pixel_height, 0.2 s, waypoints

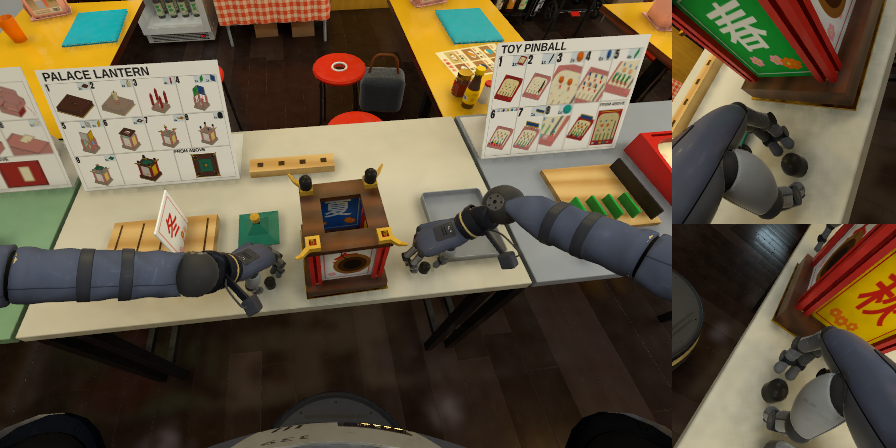R 206 670 337, 0 100 -1, -100 0 -9, 37, tips 15 21 124, 24 72 125, 6 73 125, -10 41 63, -22 40 57. L -153 669 298, 0 100 0, -58 0 -81, 37, tips 15 -21 124, 24 -73 125, 7 -73 125, -10 -41 63, -22 -40 56. Base. Head 0 56. Camera 693, 0 83 56, 100 0 0

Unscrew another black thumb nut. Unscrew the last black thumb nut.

R428256059501506500501t500500500m500500500r500500501l500500501 L264273057500506500499t500500500i500499500m500500500r500500501l500500502 B500500500
